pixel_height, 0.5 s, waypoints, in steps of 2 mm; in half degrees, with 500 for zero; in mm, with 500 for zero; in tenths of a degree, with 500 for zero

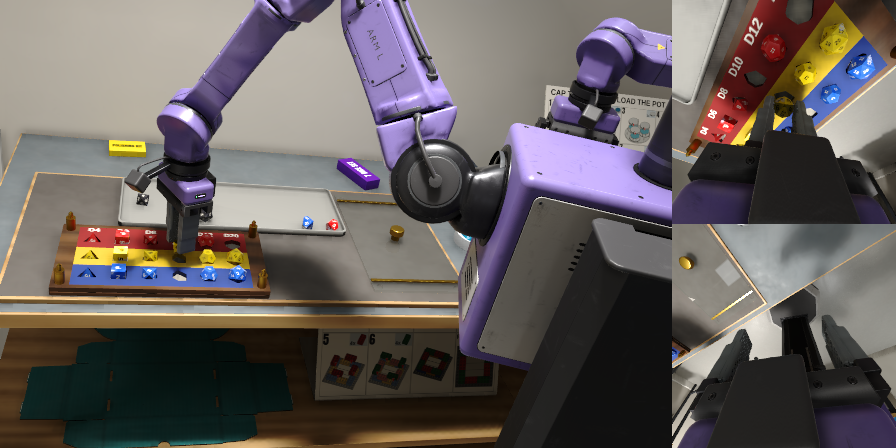R 448 405 963, 0 100 0, 99 0 -15, 94. L -141 605 906, 0 100 0, 62 0 -79, 26. Base. Camera 1519, 10 50 86, 98 -19 0

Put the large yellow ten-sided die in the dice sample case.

R559175557 L179244451500500500495 B500500500
